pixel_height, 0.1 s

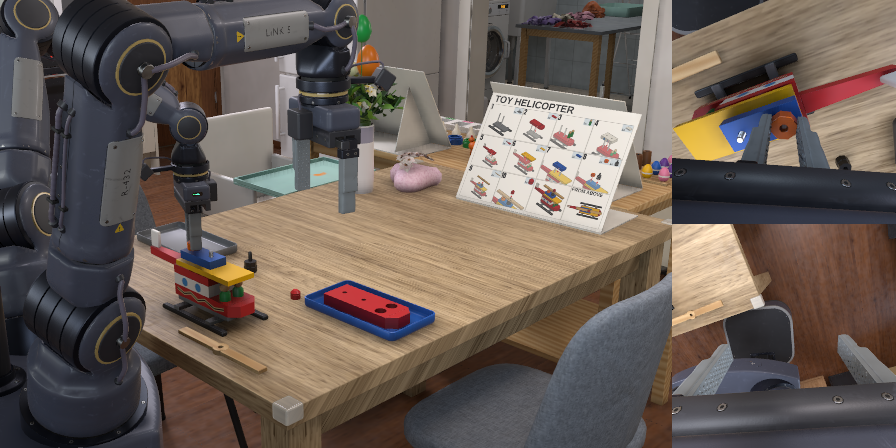R -17 336 1124, 0 100 0, 50 0 -87, 110. L -266 560 1559, 0 100 0, -34 0 94, 25. Base. Camera 693, 0 32 95, 100 0 0

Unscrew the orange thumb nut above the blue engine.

R323191357 L194240132500475500490 B500500500
